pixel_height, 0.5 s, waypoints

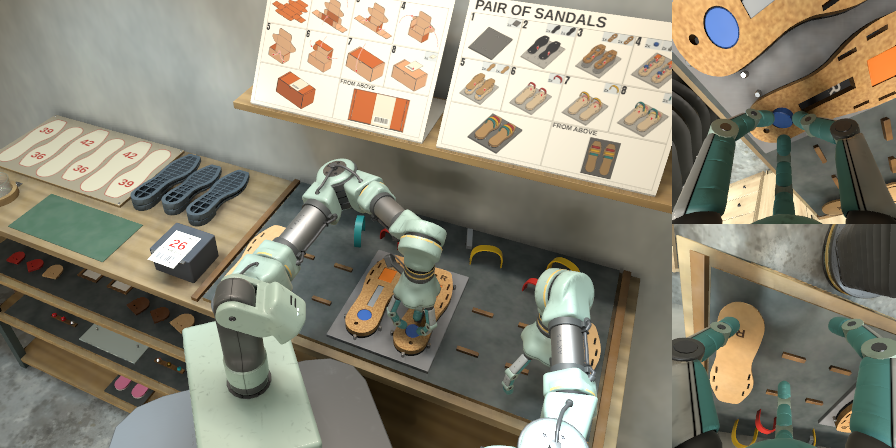R 365 991 694, 0 100 2, -80 -1 59, 110, tips 0 -63 147, 55 31 147, -55 32 146. L 145 1009 847, 0 100 1, 43 -1 90, 26, tips 0 20 147, 19 -11 147, -19 -11 147. Base. Camera 1076, -1 65 76, 100 2 0

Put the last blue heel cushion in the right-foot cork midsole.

R536375085t500499500i500500500m501500500 L412320067499500500483t500490500i492505500m507505500 B500500500
